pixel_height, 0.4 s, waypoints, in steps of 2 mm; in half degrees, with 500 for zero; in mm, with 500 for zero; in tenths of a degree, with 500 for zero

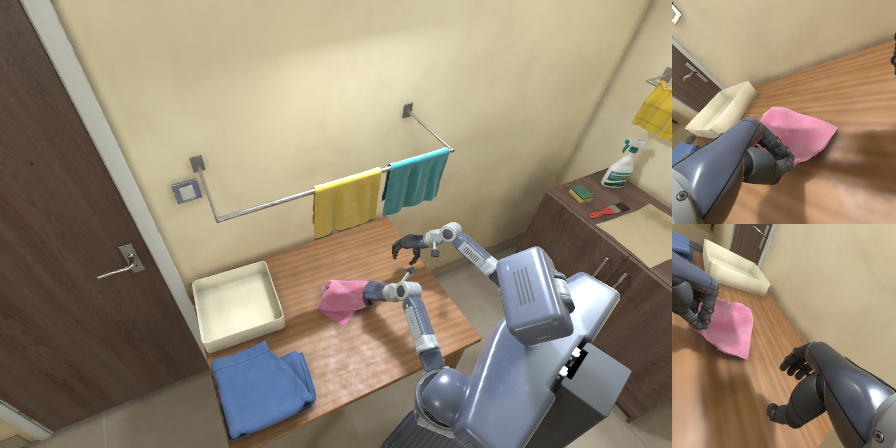R 274 1262 1023, -21 98 -5, -91 -17 37, 53, tips 15 13 124, 21 80 126, 4 80 125, -13 81 122, -28 83 109. L 147 1304 867, -3 99 16, 86 11 -50, 0, tips 17 -45 123, 21 -52 126, 5 -52 125, -12 -47 121, -28 -49 109. Base. Camera 2159, 0 72 70, 100 0 0

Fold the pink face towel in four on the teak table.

R402258449500500500499t500499500i500500500m500500500r500500500l500500500 L377287455508504511500t503467481i498523489m500510494l500500500 B500500500
